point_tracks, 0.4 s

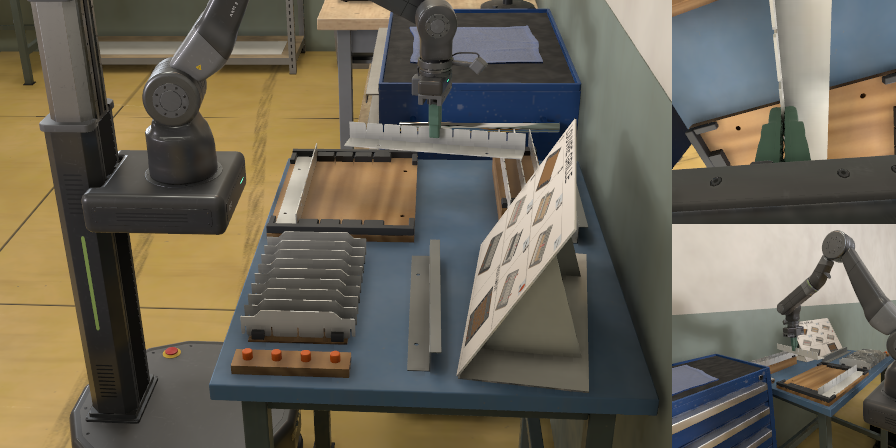R 200 -188 1913, 4 89 45, -29 44 -85, 2. Base. Camera 853, -3 -89 -45
0: (434.6, 72.4, 1.859)
1: (435.2, 127.8, 1.922)
2: (433.1, 131.6, 1.904)
base: (0.000, 0.000, 0.000)

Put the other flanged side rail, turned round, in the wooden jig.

0: (418.6, 74.8, 1.863)
1: (416.3, 130.5, 1.925)
2: (420.3, 133.7, 1.907)
